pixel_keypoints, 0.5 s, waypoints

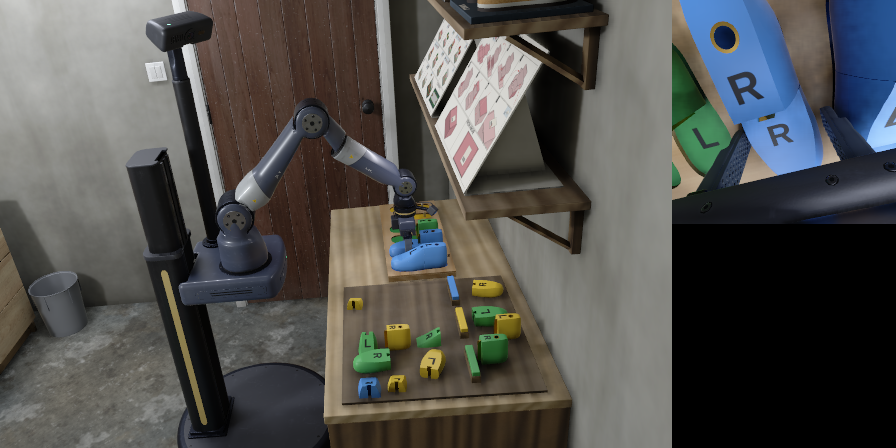R 224 75 1932, 11 88 46, 0 46 -89, 74. Base. Camera 1005, -10 -89 -45

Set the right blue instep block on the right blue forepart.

R568470492569511493572533492 B500501500
